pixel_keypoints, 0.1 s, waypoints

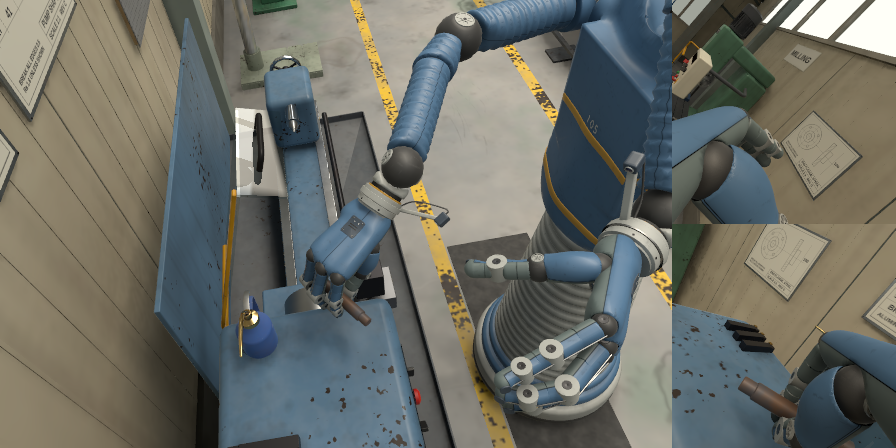R 6 166 1091, -15 76 63, -71 37 -60, 0, tips 26 66 197, 36 85 199, 7 79 197, -22 81 193. L 213 130 695, -96 22 19, -3 -71 71, 154, tips 26 17 196, 37 -167 199, 7 -168 200, -22 -169 194. Camera 1316, -11 -63 -76

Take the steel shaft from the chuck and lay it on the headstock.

R518591485512648485504657479t502520493i500486494m500498499r501498499 L750616500642567500673730500
